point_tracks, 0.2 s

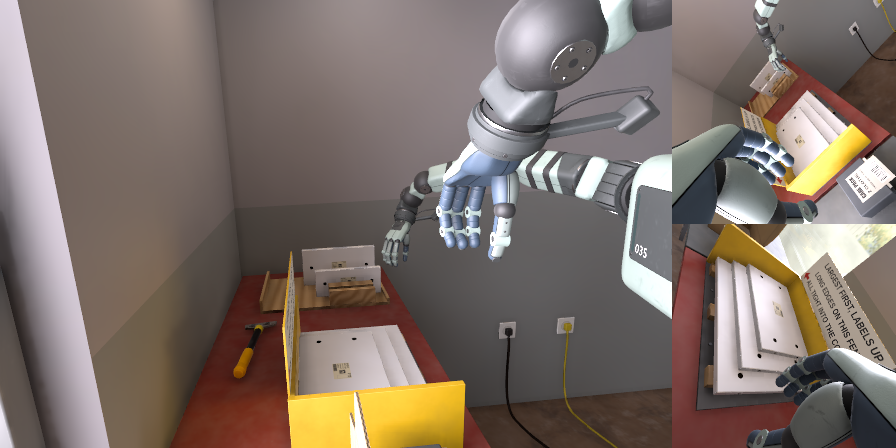R 189 108 1147, 5 98 19, -65 17 -74, 46, tips 12 10 105, 18 69 106, 4 69 105, -10 69 102. L 155 21 410, 4 98 20, 17 19 -97, 36, tips 12 -15 104, 18 -64 105, 3 -64 105, -10 -64 102. Base. Camera 576, -4 -97 -22
0: (398.0, 219.5, 1.125)
1: (404.6, 256.7, 1.172)
2: (392.8, 262.1, 1.123)
3: (0.012, 0.010, 0.105)
4: (0.018, 0.069, 0.106)
5: (0.004, 0.069, 0.105)
6: (-0.010, 0.069, 0.102)
10: (486.1, 126.1, 0.385)
11: (496.4, 249.8, 0.383)
12: (468.0, 236.9, 0.437)
13: (0.012, -0.015, 0.104)
14: (0.018, -0.064, 0.105)
15: (0.003, -0.064, 0.105)
16: (-0.010, -0.064, 0.102)
base: (0.000, 0.000, 0.000)

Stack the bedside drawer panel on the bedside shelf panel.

0: (407.2, 217.1, 1.135)
1: (412.9, 252.9, 1.188)
2: (404.8, 259.6, 1.134)
3: (0.012, 0.010, 0.104)
10: (486.6, 126.0, 0.386)
11: (496.7, 249.6, 0.383)
12: (468.4, 236.8, 0.437)
15: (0.004, -0.064, 0.105)
